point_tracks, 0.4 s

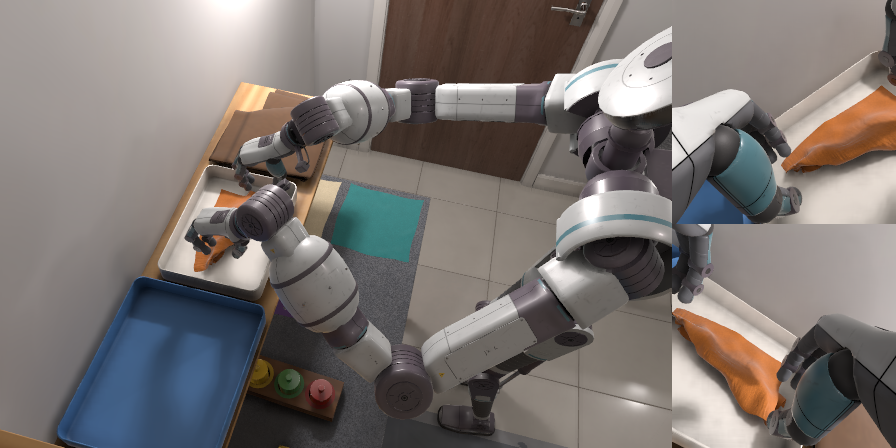R -180 -94 1399, -8 58 81, -98 -21 6, 39, tips 21 28 153, 30 88 155, 6 88 155. L -250 52 1289, -7 56 83, 95 29 -12, 42, tips 22 -27 152, 30 -88 154, 6 -91 154. Base. Camera 1522, 4 -58 -82
0: (258.6, 149.2, 1.302)
1: (271.9, 186.1, 1.397)
2: (247.8, 180.9, 1.401)
3: (0.021, 0.028, 0.153)
4: (0.030, 0.088, 0.155)
5: (0.006, 0.088, 0.155)
10: (216.6, 215.9, 1.190)
11: (235.0, 250.9, 1.286)
12: (208.7, 242.5, 1.293)
13: (0.022, -0.027, 0.152)
14: (0.030, -0.088, 0.154)
15: (0.006, -0.091, 0.154)
base: (0.000, 0.000, 0.000)

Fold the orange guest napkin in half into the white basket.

0: (252.2, 145.2, 1.301)
1: (266.6, 181.4, 1.398)
2: (241.9, 177.7, 1.399)
10: (211.3, 211.6, 1.189)
11: (228.7, 249.7, 1.281)
12: (205.9, 236.4, 1.296)
13: (0.022, -0.027, 0.153)
